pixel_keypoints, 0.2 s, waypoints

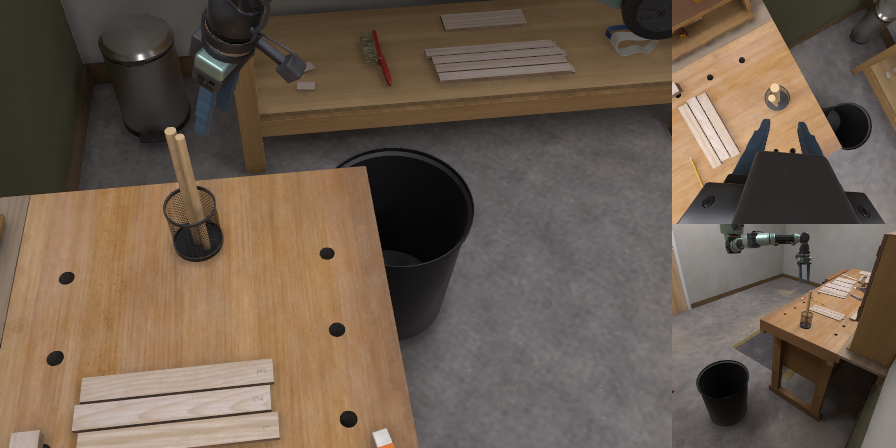R -163 -146 953, -27 47 84, 46 -70 54, 40. Camera 1858, -1 -62 -79

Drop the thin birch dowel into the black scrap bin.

R374257491349367492373325492
